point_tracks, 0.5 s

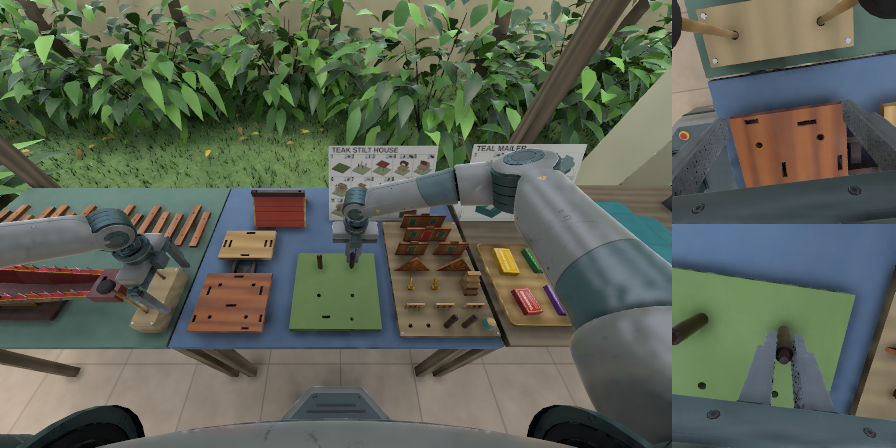R 55 115 821, 0 64 77, 100 1 -1, 16. L -461 176 698, 0 64 77, 0 -77 64, 128. Base. Head 0 50. Camera 1549, 0 -64 -77
0: (353.4, 235.8, 0.729)
1: (345.9, 257.0, 0.822)
2: (356.8, 257.1, 0.821)
10: (149.5, 263.1, 0.606)
11: (184.1, 262.0, 0.745)
12: (162.3, 310.4, 0.651)
base: (0.000, 0.000, 0.000)
head: (0.000, 0.872)

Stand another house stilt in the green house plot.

0: (353.2, 238.4, 0.738)
1: (348.2, 259.2, 0.830)
2: (354.1, 259.2, 0.830)
10: (149.5, 263.1, 0.606)
11: (184.1, 262.0, 0.746)
12: (162.2, 310.4, 0.651)
